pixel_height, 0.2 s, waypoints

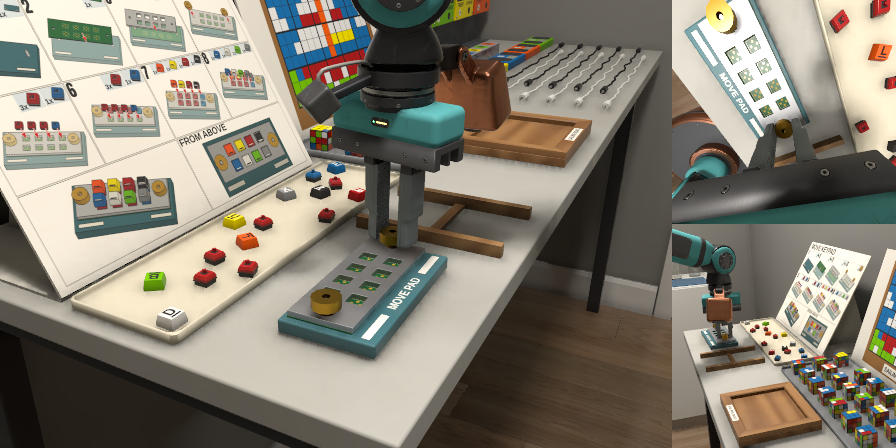R 52 253 569, 0 100 0, -76 0 65, 22. Camera 293, 0 40 92, 100 1 0

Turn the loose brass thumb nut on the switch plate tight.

R392228039500564500494
